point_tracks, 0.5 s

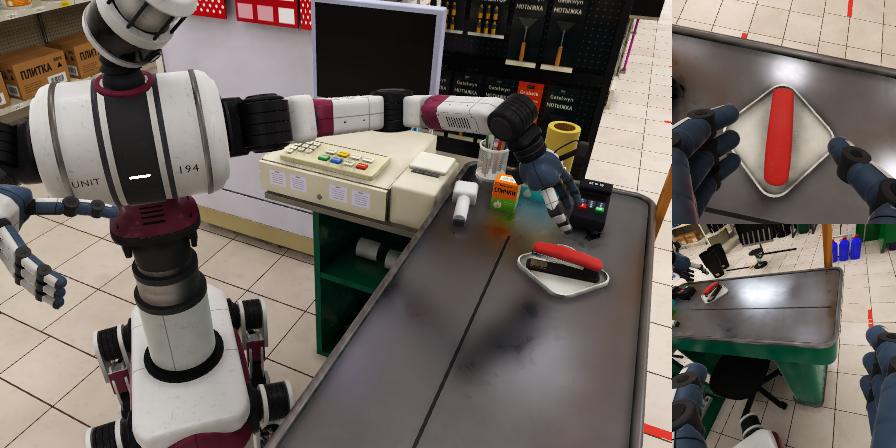R -342 32 739, 90 40 17, -17 68 -71, 126, tips 0 -75 145, 23 74 147, 0 74 147, -23 74 147. L 466 -20 1117, 56 78 28, -33 52 -79, 73, tips 0 46 145, 23 -45 147, 0 -45 147, -23 -45 146. Camera 742, 0 -84 -55
0: (-9.8, 210.3, 0.718)
1: (105.5, 210.5, 0.791)
2: (51.2, 288.2, 0.687)
3: (0.000, -0.075, 0.145)
4: (0.023, 0.074, 0.147)
5: (0.000, 0.074, 0.147)
6: (-0.023, 0.074, 0.147)
10: (538.0, 164.9, 1.083)
11: (564.6, 225.0, 1.080)
12: (564.9, 201.7, 1.153)
13: (0.000, 0.046, 0.145)
14: (0.023, -0.045, 0.147)
15: (0.000, -0.045, 0.147)
16: (-0.023, -0.045, 0.146)

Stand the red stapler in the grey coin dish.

0: (-9.8, 210.2, 0.718)
1: (105.5, 210.5, 0.791)
2: (51.2, 288.1, 0.687)
10: (531.0, 152.5, 1.075)
11: (557.5, 213.1, 1.072)
12: (558.2, 190.3, 1.146)
